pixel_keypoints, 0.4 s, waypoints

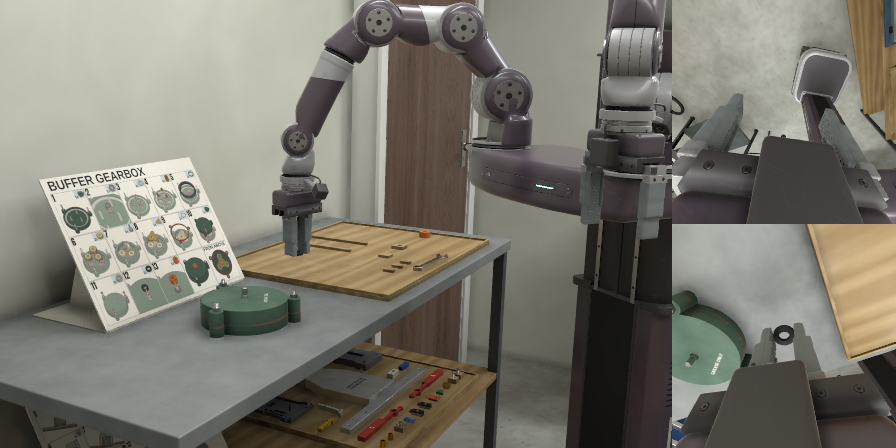R -79 50 1622, -1 98 21, 71 -14 69, 24. L 383 -3 1075, -1 98 20, -42 -19 89, 94. Base. Camera 483, 1 -98 -20

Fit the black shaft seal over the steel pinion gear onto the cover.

R411459407408554412416551404 L786364500 B500500500
